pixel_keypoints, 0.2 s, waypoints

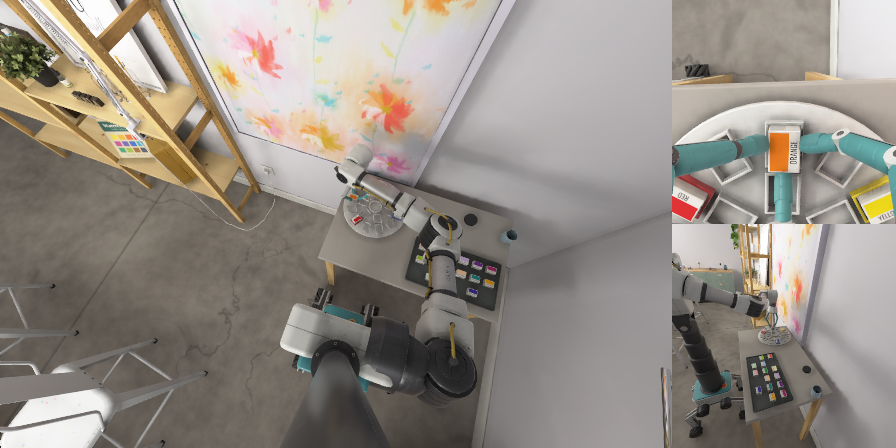R 82 -121 1215, 1 36 93, 79 -57 22, 26, tips 0 -20 199, 17 10 199, -16 9 199. Base. Camera 1128, 0 -36 -93

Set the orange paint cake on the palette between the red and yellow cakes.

R519438503514461504520456501t501507498i489493496m507498498 B500500500
